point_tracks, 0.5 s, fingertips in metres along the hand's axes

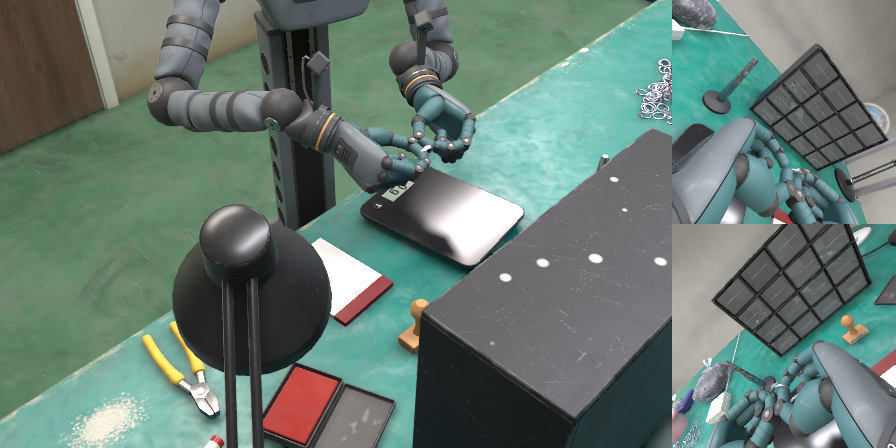R 132 -97 1075, 94 0 35, 23 74 -62, 0, tips 18 42 108, 19 49 109, 7 45 62, -10 43 56, -22 42 51. L 144 -103 1077, -37 72 -59, -93 -33 18, 0, tips 17 -36 111, 20 -47 107, 7 -44 70, -10 -41 62, -21 -39 56. Camera 1581, -3 -75 -66
0: (349.1, 152.9, 1.033)
1: (424.5, 151.0, 1.081)
2: (428.8, 160.6, 1.069)
3 thumb: (0.018, 0.042, 0.108)
4 index: (0.019, 0.049, 0.109)
5 middle: (0.007, 0.045, 0.062)
6 ring: (-0.010, 0.043, 0.056)
7 little: (-0.022, 0.042, 0.051)
10: (457.5, 99.9, 1.147)
11: (428.1, 149.5, 1.078)
12: (441.3, 153.9, 1.075)
13 thumb: (0.017, -0.036, 0.111)
14 index: (0.020, -0.047, 0.107)
15 middle: (0.007, -0.044, 0.070)
16 ring: (-0.010, -0.041, 0.062)
17 little: (-0.021, -0.039, 0.056)

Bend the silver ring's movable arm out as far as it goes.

0: (344.9, 151.1, 1.032)
1: (421.4, 152.2, 1.078)
2: (425.2, 161.8, 1.066)
3 thumb: (0.021, 0.061, 0.093)
4 index: (0.023, 0.032, 0.094)
5 middle: (0.007, 0.045, 0.063)
7 little: (-0.021, 0.042, 0.051)
10: (445.9, 95.6, 1.150)
11: (430.0, 149.6, 1.078)
12: (443.7, 152.1, 1.076)
13 thumb: (0.018, -0.047, 0.104)
14 index: (0.020, -0.044, 0.105)
